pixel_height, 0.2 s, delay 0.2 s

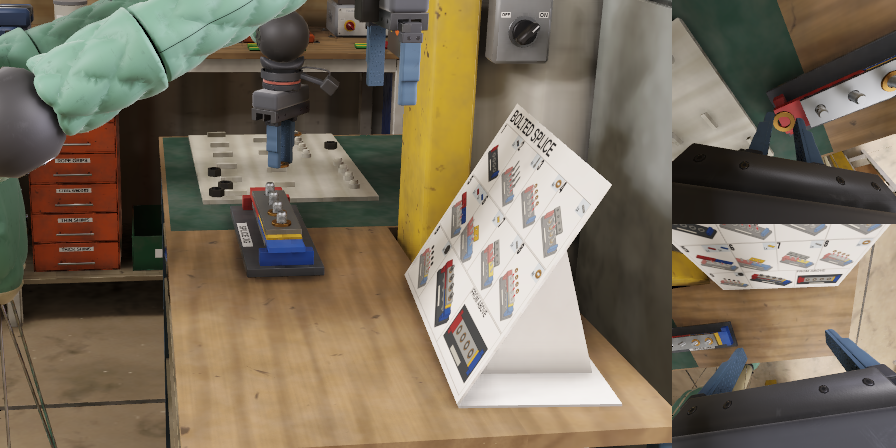R 73 250 1337, 0 100 0, 28 0 -96, 110. L -80 474 1842, 0 100 1, -48 0 -88, 28. Camera 581, 1 30 95, 100 -3 0

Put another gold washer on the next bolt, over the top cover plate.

R390084331 L274169112500519500472
